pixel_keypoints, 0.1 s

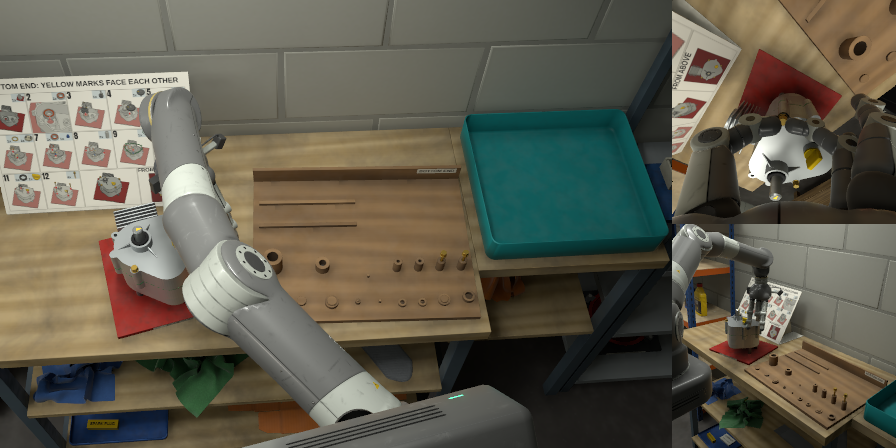R -287 -27 1520, -4 55 84, 68 63 -38, 4, tips 0 -16 158, 30 95 176, 0 11 160, -30 101 174. Base. Camera 1441, 4 -54 -84

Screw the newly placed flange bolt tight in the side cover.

R346424500347475499360483501t500498500i500500500m500503500r500500500 B500500500
